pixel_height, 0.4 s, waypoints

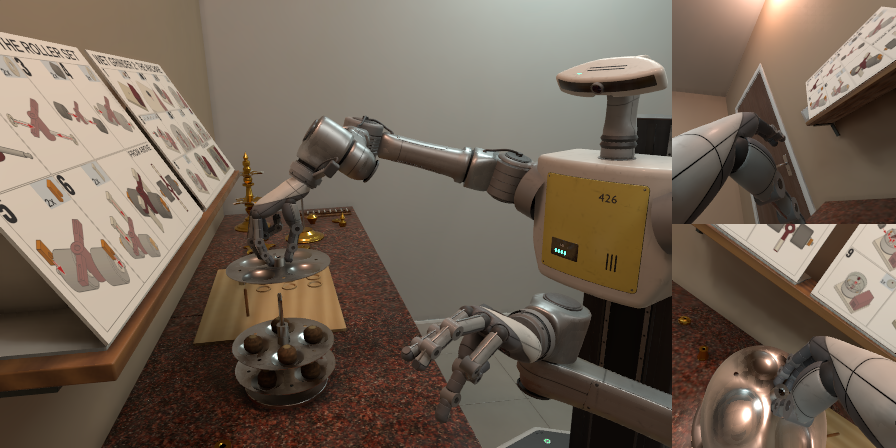R -124 295 842, 1 100 -7, -99 0 -15, 18, tips 15 32 134, 26 65 136, 7 67 136, -11 47 60. L 90 322 464, -76 46 -45, 27 87 42, 104, tips 9 10 133, 25 -111 135, 7 -113 136, -11 -44 71. Base. Camera 558, -1 27 96, 100 5 0

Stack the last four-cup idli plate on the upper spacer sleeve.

R277271238499500501485t503523492i497487495m499489496r500500500 L429382237500500500500t500500500i501498499m500500500r500500500 B500500500
